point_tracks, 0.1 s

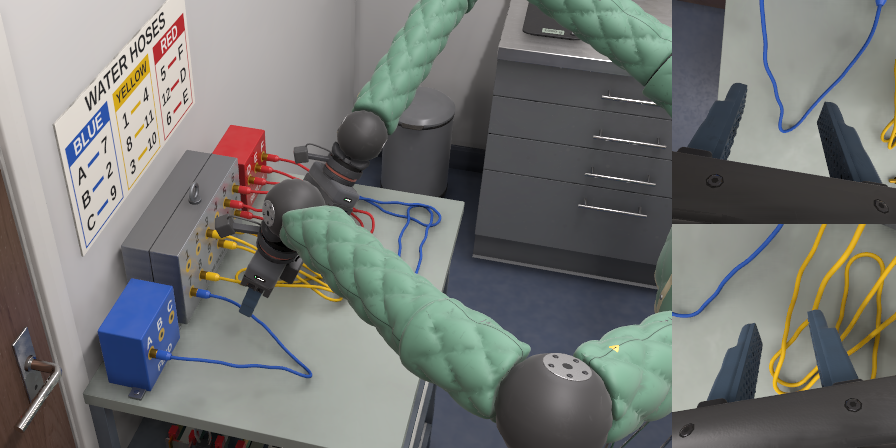R -57 17 1685, -49 82 28, -44 -52 74, 37. L -126 110 1457, -32 62 71, 33 -63 70, 56. Base. Camera 1238, 1 -78 -63
0: (336.4, 177.0, 1.651)
1: (310.2, 240.7, 1.664)
2: (297.2, 224.3, 1.706)
10: (275.8, 246.7, 1.372)
11: (263.6, 276.7, 1.484)
12: (245.0, 309.8, 1.431)
base: (0.000, 0.000, 0.000)

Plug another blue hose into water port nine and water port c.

0: (359.8, 167.4, 1.680)
1: (346.7, 234.2, 1.690)
2: (324.9, 220.7, 1.724)
10: (311.0, 234.2, 1.348)
11: (301.9, 264.6, 1.463)
12: (282.4, 299.9, 1.410)
base: (0.000, 0.000, -0.001)
